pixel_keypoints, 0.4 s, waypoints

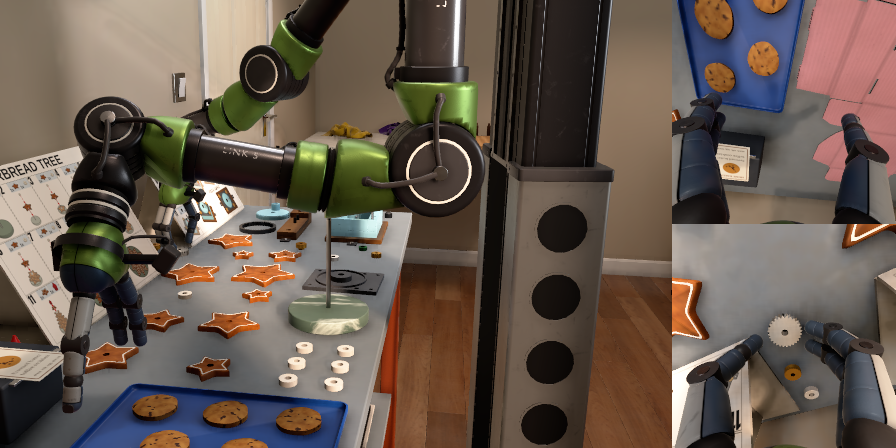R -357 37 1537, -1 97 25, -49 21 -85, 46, tips 0 -32 145, 12 31 147, -12 31 147. L -245 145 714, -1 97 25, -8 25 -97, 126, tips 0 75 145, 12 -74 147, -12 -74 147. Base. Camera 1302, 1 -97 -25

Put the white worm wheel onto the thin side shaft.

R341450501352523499334532503t500500500i500500500m500499500 L260541500m500500500 B500500500
